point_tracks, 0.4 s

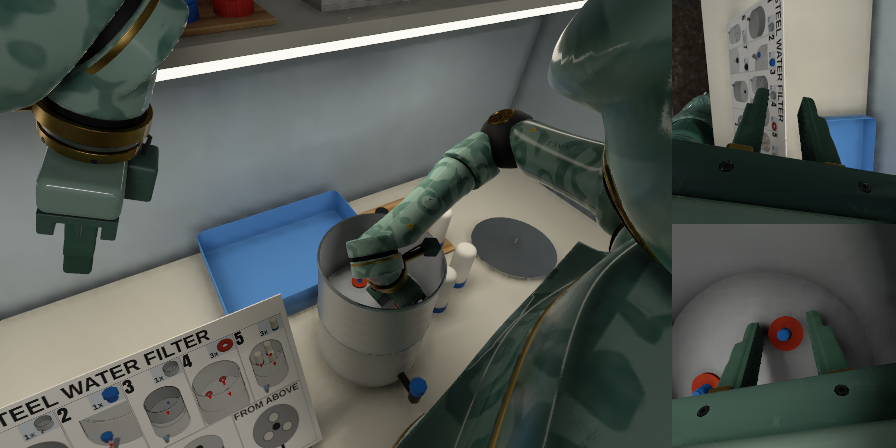R 132 142 759, 35 46 82, 58 58 -58, 40. L -227 18 351, -45 67 59, -26 -73 63, 28. Base. Camera 784, 3 -72 -69
0: (388.1, 274.6, 0.661)
1: (392.9, 286.0, 0.777)
2: (414.0, 307.4, 0.742)
10: (91.7, 135.5, 0.280)
11: (84.4, 223.3, 0.366)
12: (76.7, 264.5, 0.336)
base: (0.000, 0.000, 0.000)

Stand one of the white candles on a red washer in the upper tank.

0: (377.5, 244.9, 0.640)
1: (384.2, 261.2, 0.755)
2: (405.4, 282.0, 0.720)
